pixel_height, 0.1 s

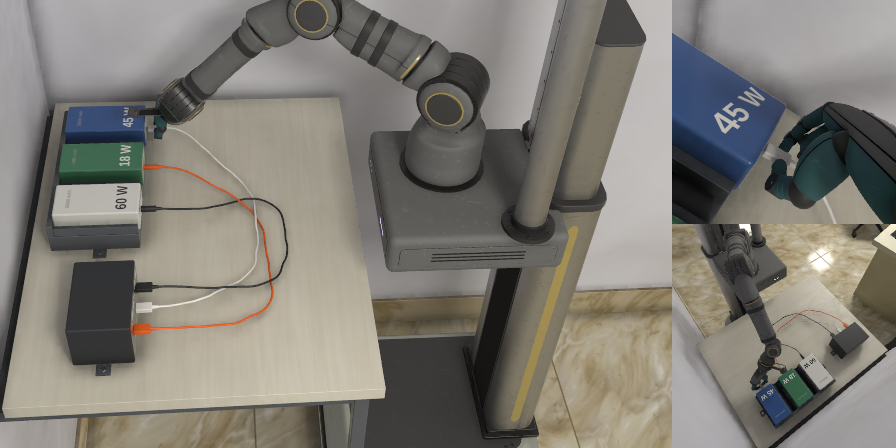R -298 1238 1508, -30 95 6, -6 -8 99, 3, tips 13 27 90, 16 48 92, 6 38 53. Base. Camera 1281, 3 70 71, 100 -5 0

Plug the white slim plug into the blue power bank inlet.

R151129043500500500497t504516491i503484489m500499501 B500500500
